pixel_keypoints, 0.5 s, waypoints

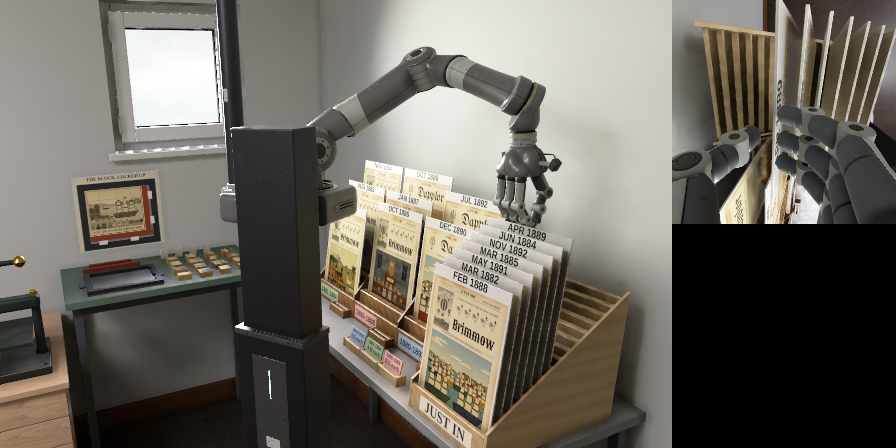R 445 -15 1390, 9 96 27, -89 20 -41, 18, tips 0 -39 176, 30 2 172, 0 2 173, -30 2 173. Base. Camera 820, -3 -97 -23

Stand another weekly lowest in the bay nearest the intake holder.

R684432504689504502680508505t500500500i500500500m500500500r500500500 B500500500
